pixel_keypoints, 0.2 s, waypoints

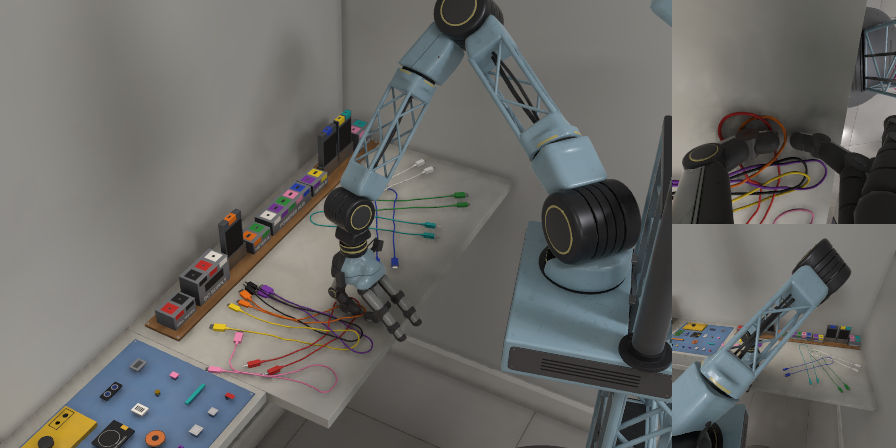R 59 206 2127, 11 85 52, 79 24 -56, 11, tips 0 -17 156, 30 125 157, 0 17 160, -30 125 157. Base. Camera 2290, -2 -79 -61

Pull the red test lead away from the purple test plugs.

R520572501518635501533642500t500496505i500499500m500500500r500500500 B500500500
